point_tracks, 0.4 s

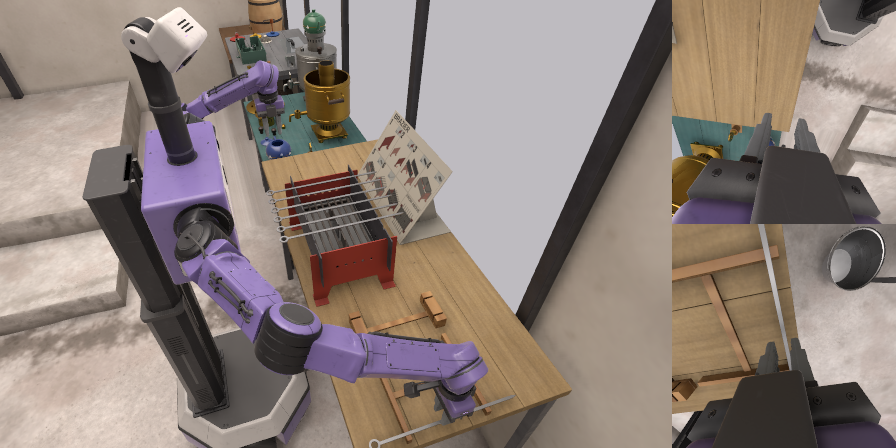R 238 414 907, 3 73 68, 30 64 -71, 21. L -230 -341 1513, 3 74 67, -96 21 -19, 35. Base. Camera 991, -3 -74 -67
0: (452.4, 385.9, 0.825)
1: (438.8, 402.7, 0.921)
2: (447.9, 420.6, 0.892)
10: (267.7, 99.1, 1.432)
11: (264.9, 131.2, 1.508)
12: (279.6, 128.7, 1.518)
base: (0.000, 0.000, 0.000)

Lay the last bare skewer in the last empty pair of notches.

0: (451.7, 388.3, 0.834)
1: (438.5, 404.9, 0.929)
2: (447.5, 422.7, 0.900)
10: (267.6, 99.1, 1.433)
11: (264.8, 131.2, 1.508)
12: (279.5, 128.7, 1.518)
